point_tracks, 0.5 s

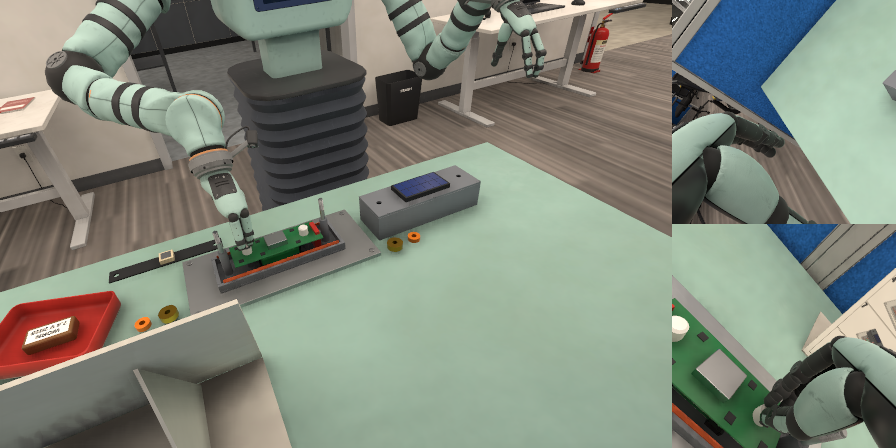R -147 26 615, 10 80 59, 40 51 -76, 0, tips 13 32 105, 18 43 104, 4 45 104. L 356 -317 765, 9 79 60, -40 -52 75, 81, tips 13 10 103, 18 -89 104, 3 -90 105. Base. Camera 1293, -9 -79 -60
0: (224.5, 174.1, 0.544)
1: (243.0, 235.7, 0.623)
2: (245.7, 242.5, 0.608)
3: (0.013, 0.032, 0.105)
4: (0.018, 0.043, 0.104)
5: (0.004, 0.045, 0.104)
10: (524.1, -2.9, 0.693)
11: (493.7, 60.6, 0.803)
12: (531.2, 71.2, 0.727)
13: (0.013, 0.010, 0.103)
14: (0.018, -0.089, 0.104)
15: (0.003, -0.090, 0.105)
base: (0.000, 0.000, 0.000)

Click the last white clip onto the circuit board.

0: (220.7, 163.6, 0.532)
1: (237.8, 221.5, 0.625)
2: (245.0, 240.1, 0.584)
3: (0.013, 0.018, 0.105)
4: (0.017, 0.062, 0.105)
5: (0.004, 0.064, 0.105)
10: (524.7, -2.4, 0.691)
11: (494.1, 61.2, 0.801)
12: (531.8, 72.1, 0.725)
